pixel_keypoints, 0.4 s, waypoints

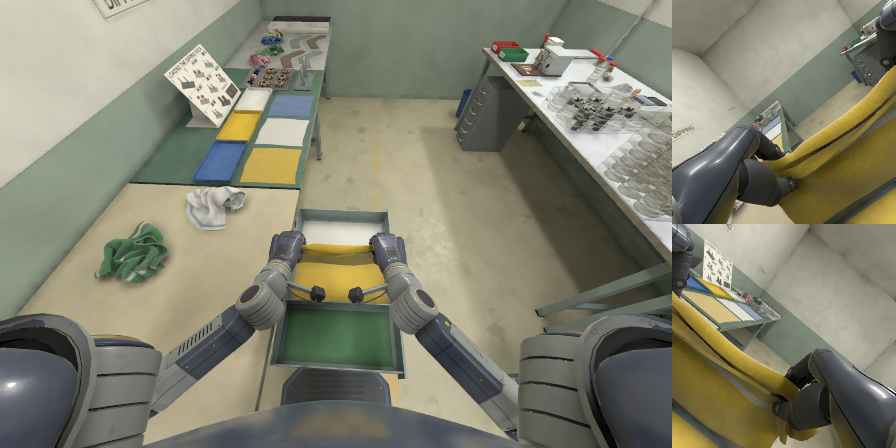R 110 70 637, -5 10 99, -9 -99 10, 3, tips 14 37 125, 22 55 126, 3 55 127, -12 45 121, -27 49 110. L -100 66 637, 7 10 99, -12 99 -10, 2, tips 18 -36 125, 21 -54 127, 5 -52 125, -12 -48 121, -27 -49 109. Base. Head 0 54. Camera 1514, 0 -58 -81

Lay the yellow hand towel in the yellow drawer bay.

R544536720536540682535534681t503522492i499487494m502491495r500500500l500500500 L467532725475537686476531685t499477491i498514495m500505498r500500500l500499500 B500500500 E501500
